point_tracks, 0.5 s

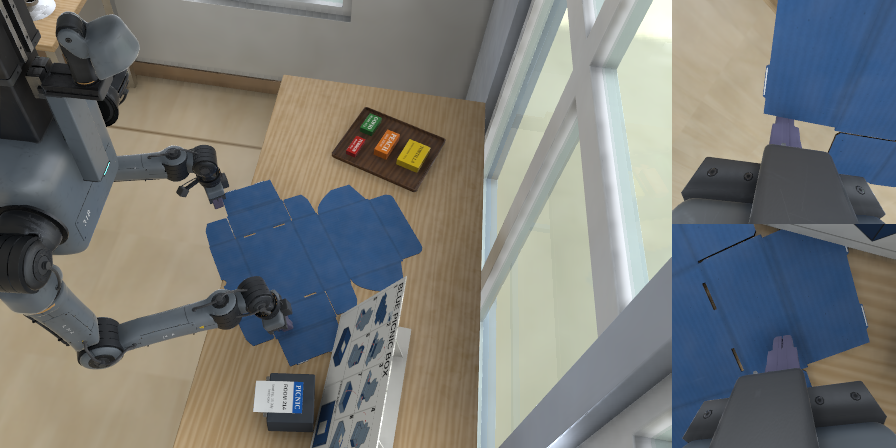R -131 268 1667, 30 48 83, 23 80 -55, 0. L -357 -62 1912, 3 54 84, 39 77 -51, 0. Base. Camera 2324, 4 -57 -82
0: (268.0, 307.4, 1.568)
1: (284.7, 320.9, 1.673)
2: (286.1, 327.7, 1.661)
10: (209.4, 178.9, 1.811)
11: (218.2, 205.1, 1.907)
12: (216.3, 200.2, 1.917)
base: (0.000, 0.000, 0.000)

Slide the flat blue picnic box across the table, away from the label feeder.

0: (267.0, 310.1, 1.582)
1: (282.9, 322.6, 1.688)
2: (284.6, 331.0, 1.674)
10: (209.3, 178.0, 1.812)
11: (218.0, 204.3, 1.908)
12: (216.0, 199.2, 1.918)
